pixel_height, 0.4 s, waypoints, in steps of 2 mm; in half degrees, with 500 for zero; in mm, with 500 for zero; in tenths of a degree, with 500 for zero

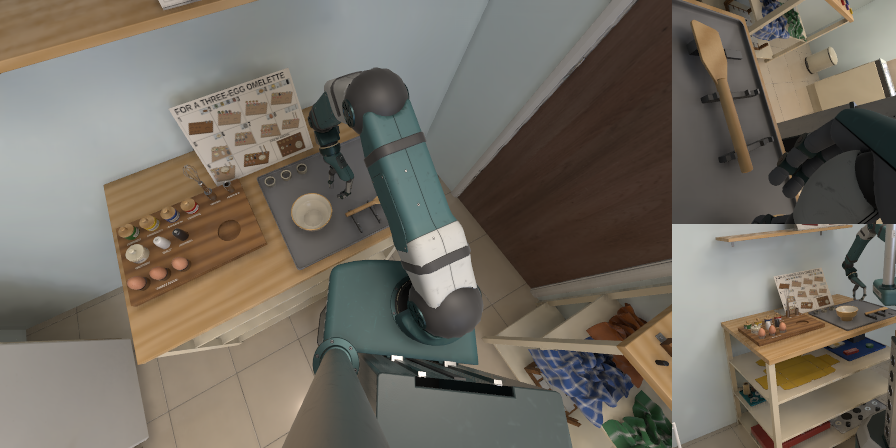R 2 747 443, -26 94 -23, 76 5 -65, 28, tips 15 26 124, 22 68 125, 4 69 126. Base. Camera 1727, 0 92 39, 100 0 0

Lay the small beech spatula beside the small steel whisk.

R349190488480521480501t500500500i500501500
